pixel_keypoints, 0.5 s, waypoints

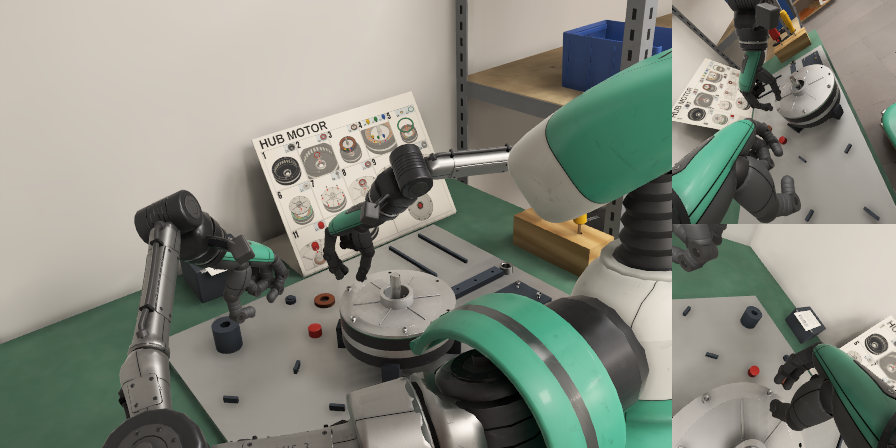R 25 80 1131, 6 88 48, -87 -18 45, 19, tips 15 30 125, 24 64 125, 7 64 125, -10 40 66, -21 39 60. L -107 124 973, 10 88 46, -62 42 -67, 16, tips 17 -25 106, 17 -69 108, 6 -44 74, -10 -40 66, -21 -39 60. Base. Camera 742, -9 -88 -46

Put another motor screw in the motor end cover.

R572441494586540495561534495t500501500i500500500m500499500r500500500l500500500 L412519500417636502432619498t500500500i500500500m500500500r500500500l500500500 B500500500
